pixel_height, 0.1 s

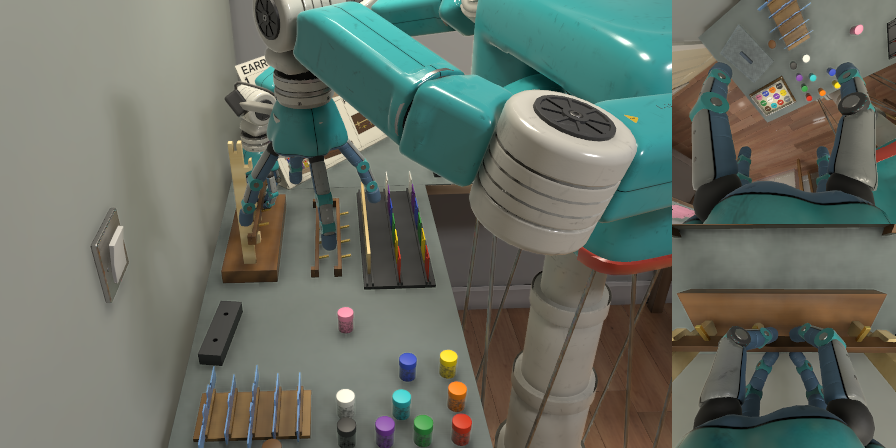R -178 710 1214, -3 100 0, -70 -2 -71, 23, tips 0 -18 123, 18 0 123, 0 18 122, -18 0 123. L -39 384 645, 0 100 0, -28 0 96, 126, tips 0 73 123, 73 0 123, 0 -73 123, -73 0 123. Base. Camera 812, -2 54 84, 100 3 0

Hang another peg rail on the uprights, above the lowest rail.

R260200102500500500507t500496500i504500500m500504501r496500500 L310204428 B500500500
